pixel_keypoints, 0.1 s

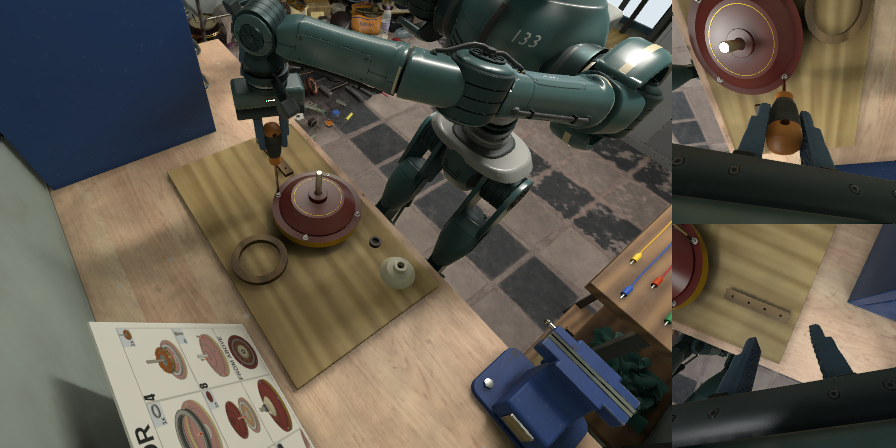R -180 -343 800, -19 80 57, -94 -32 14, 54. L -118 -155 651, -7 55 83, -96 18 -21, 30. Base. Camera 667, 8 -57 -82

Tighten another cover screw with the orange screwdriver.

L431292504426378506447374502 B500500500
